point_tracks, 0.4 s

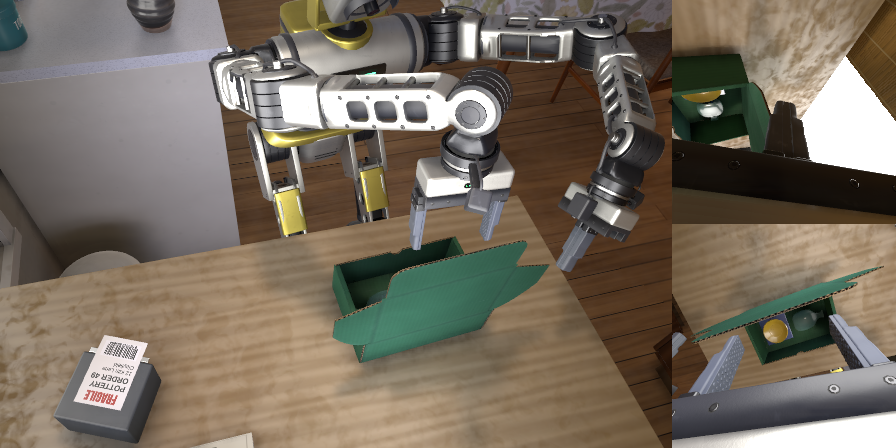R 159 14 758, -1 73 68, -98 12 -14, 92. L 379 63 904, -37 87 32, 30 44 -85, 0. Base. Camera 952, 6 -59 -81
0: (465.3, 163.4, 0.676)
1: (488.6, 228.3, 0.766)
2: (411.6, 238.5, 0.751)
10: (603.8, 196.9, 0.866)
11: (569.3, 264.6, 0.896)
12: (561.3, 258.6, 0.913)
base: (0.000, 0.000, 0.000)

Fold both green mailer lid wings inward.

0: (456.0, 172.9, 0.656)
1: (480.3, 235.3, 0.750)
2: (405.1, 254.1, 0.724)
